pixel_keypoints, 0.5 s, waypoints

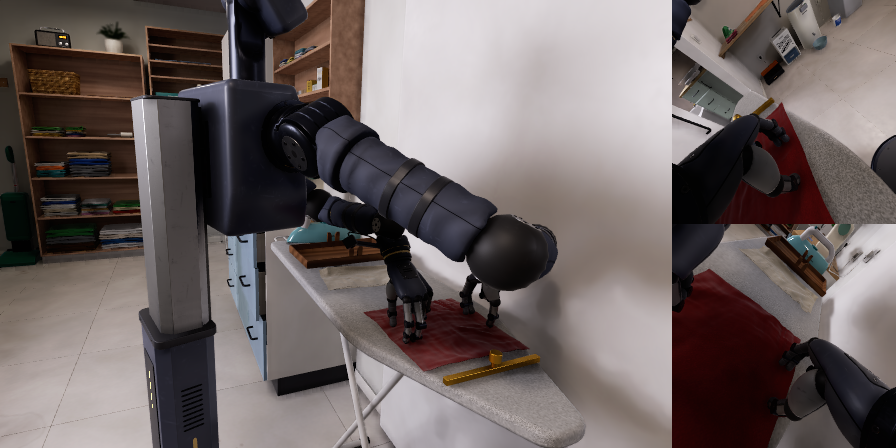R 323 204 880, -3 97 22, -37 -22 90, 51, tips 15 14 124, 24 81 126, 6 80 126, -10 40 66, -21 39 60. L 135 216 807, -3 97 23, -37 -22 90, 51, tips 15 -14 124, 23 -79 125, 6 -80 125, -10 -40 66, -21 -39 60. Base. Camera 1289, 3 -97 -23

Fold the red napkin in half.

R646563502650646511633631495t500507500i500490500m500491500r500500500l500499499 L568577504557649495571668512t500492500i500507500m500509500r500500500l501500499
